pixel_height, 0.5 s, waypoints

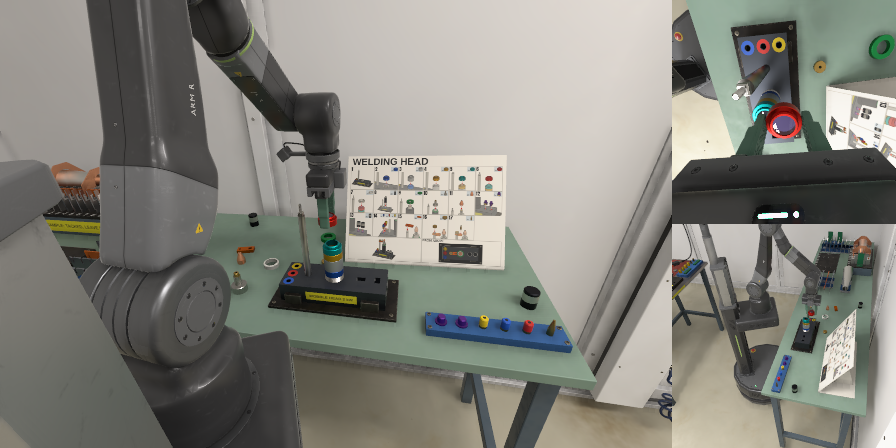R -37 307 619, 0 100 1, 22 -1 98, 43. Base. Camera 504, -3 46 89, 100 6 0

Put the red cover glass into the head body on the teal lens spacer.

R331234171499500500492 B500500500
